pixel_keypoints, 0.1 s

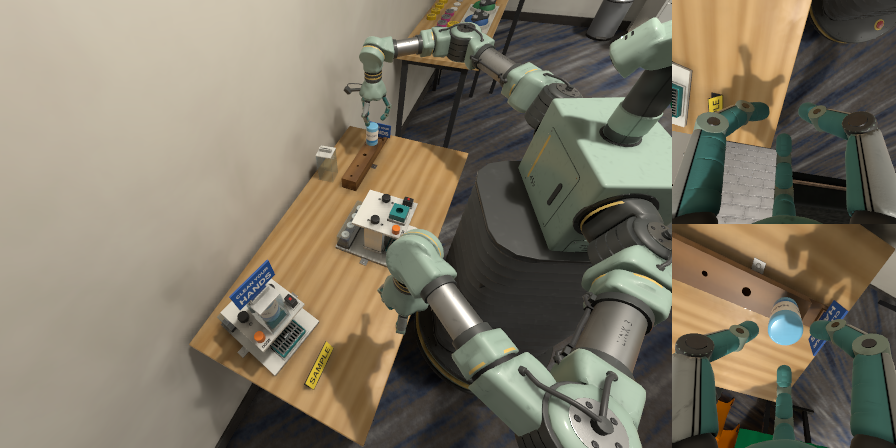R 139 -407 1197, 8 61 79, 53 -69 49, 60, tips 0 -38 147, 33 19 146, -32 19 146. L 146 197 701, 7 61 79, 95 -28 13, 35, tips 0 26 146, 22 -13 146, -22 -13 146. Base. Camera 884, -7 -61 -79

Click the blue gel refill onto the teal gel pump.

R536302514529355512540336516t500500500i500500500m500500500 L570594500576624500551637499i500500500m500500500 B500500500
